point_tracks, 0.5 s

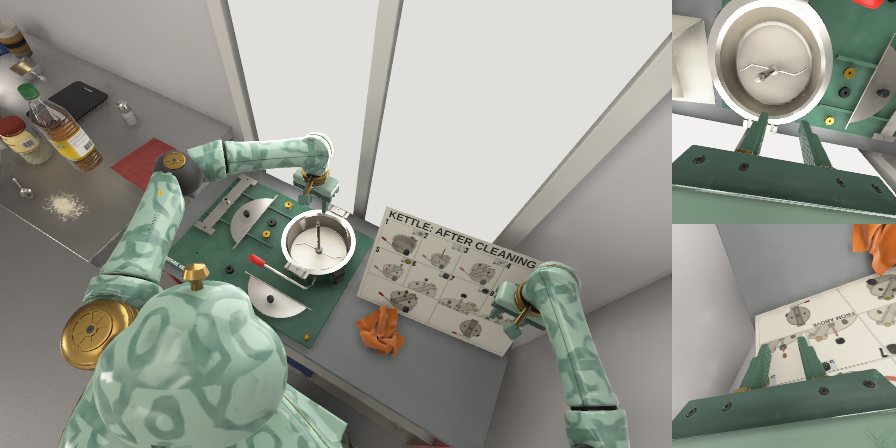R 393 221 805, 0 52 86, -87 -42 25, 38. L -53 -54 962, -2 53 85, -87 -43 25, 42. Base. Camera 966, 2 -53 -85
0: (528.3, 300.8, 0.702)
1: (515.9, 323.8, 0.798)
2: (491.2, 311.6, 0.812)
10: (314.7, 175.7, 0.860)
11: (306.4, 198.9, 0.970)
12: (325.5, 208.3, 0.954)
base: (0.000, 0.000, 0.000)

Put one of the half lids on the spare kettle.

0: (528.2, 300.8, 0.702)
1: (515.8, 323.8, 0.798)
2: (491.1, 311.6, 0.812)
10: (280.0, 173.6, 0.925)
11: (276.0, 195.4, 1.035)
12: (293.4, 204.1, 1.020)
